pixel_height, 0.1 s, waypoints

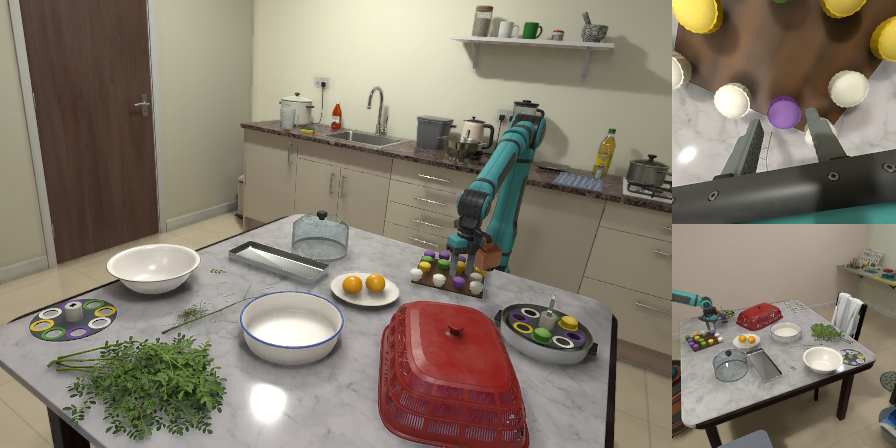R 446 590 1262, 0 100 0, 94 0 34, 48. Base. Camera 654, 3 34 94, 100 -9 0

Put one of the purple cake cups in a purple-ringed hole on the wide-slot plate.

R459273058500501500500
